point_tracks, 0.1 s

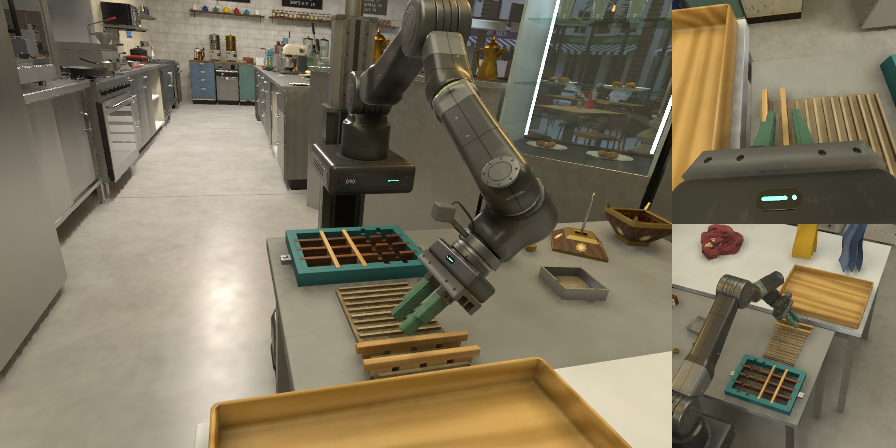R 100 139 574, -70 70 12, -24 -39 89, 23. Base. Camera 396, 6 -92 -39
0: (465.4, 262.1, 0.559)
1: (409.9, 328.0, 0.554)
2: (398.4, 310.0, 0.593)
base: (0.000, 0.000, 0.000)

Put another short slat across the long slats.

0: (464.9, 265.6, 0.561)
1: (409.6, 331.3, 0.557)
2: (398.1, 313.1, 0.595)
